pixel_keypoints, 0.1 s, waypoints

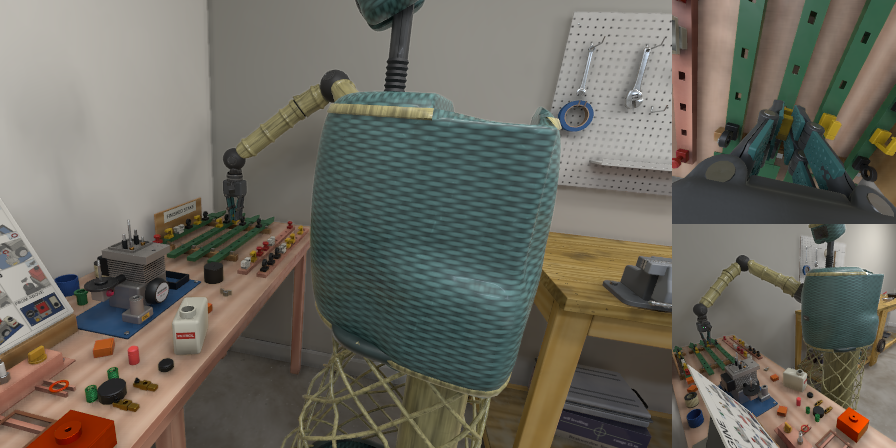R -417 -36 1479, -7 95 30, -98 -12 18, 12. Base. Camera 529, 7 -95 -29

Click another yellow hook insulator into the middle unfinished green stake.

R399449503402491504398491502 B500500500
